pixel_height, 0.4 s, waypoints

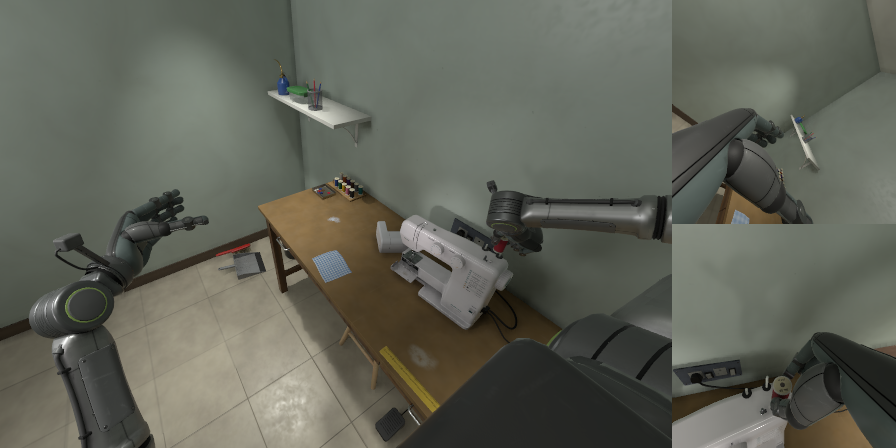R 489 551 617, -1 90 44, 100 0 1, 10, tips 18 36 148, 19 75 149, 8 53 75, -12 51 66, -26 50 61. L -311 336 481, 70 -1 71, 71 -4 -70, 114, tips 18 13 147, 25 -124 148, 5 -124 149, -15 -125 145, -33 -123 122. Head -34 38. Camera 929, 0 62 79, 100 0 0

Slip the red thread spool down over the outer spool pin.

R509235364501504499490t501512496i501489497m500500500r500500500l501499500 L186207592500500500500
